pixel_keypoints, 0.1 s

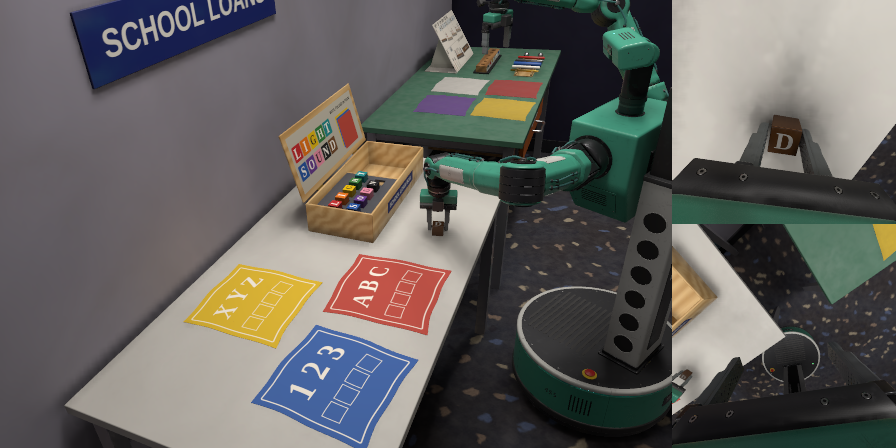R 573 -634 1997, 7 85 52, 77 -37 51, 110. L 322 6 1756, 7 85 51, 97 5 -22, 40. Base. Camera 961, -7 -85 -52

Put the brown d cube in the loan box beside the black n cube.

R660183500646241500669230500 L601452500609502501593501499 B500500500
